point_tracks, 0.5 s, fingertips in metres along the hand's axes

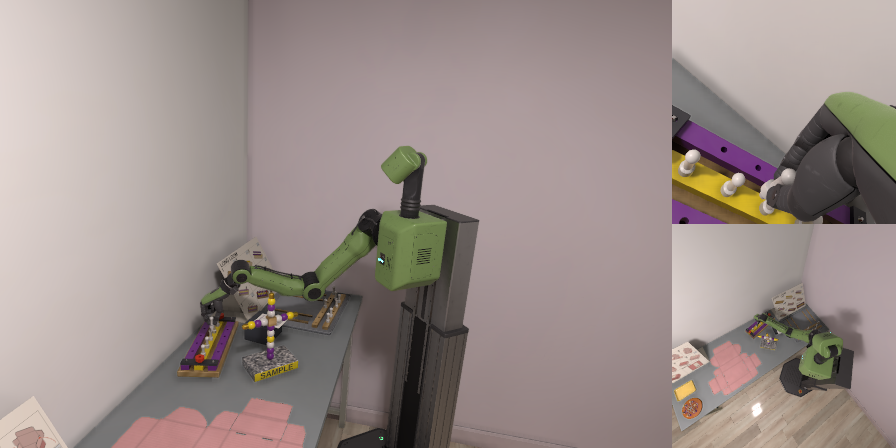R -453 356 1489, -5 96 26, -100 -6 2, 0, tips 16 38 124, 16 57 125, 6 45 63, -10 43 56. Base. Camera 895, 6 -96 -26
0: (210.1, 290.1, 1.458)
1: (213.9, 320.4, 1.489)
2: (208.4, 320.1, 1.490)
3 thumb: (0.016, 0.038, 0.124)
4 index: (0.016, 0.057, 0.125)
5 middle: (0.006, 0.045, 0.063)
6 ring: (-0.010, 0.043, 0.056)
base: (0.000, 0.000, 0.000)

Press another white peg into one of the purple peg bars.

0: (189.4, 302.6, 1.409)
1: (193.6, 333.4, 1.443)
2: (187.7, 333.5, 1.440)
3 thumb: (0.017, 0.049, 0.121)
4 index: (0.018, 0.048, 0.122)
